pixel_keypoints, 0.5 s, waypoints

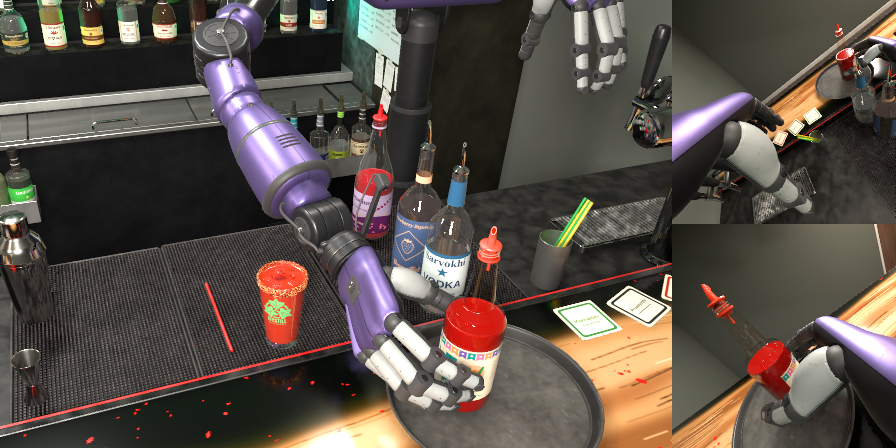R 210 197 1042, 88 47 1, -25 50 -83, 122, tips 26 8 218, 37 156 219, 7 156 220, -22 157 212, -47 158 190. L 454 -328 1373, -5 84 54, -38 -51 77, 168, tips 26 18 216, 37 -182 218, 7 -183 219, -22 -184 213, -49 -181 180. Camera 865, 5 -84 -54

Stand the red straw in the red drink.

R538608496610622495599705498t500500500i500500499m500500500r500500500l499502499 L730175500
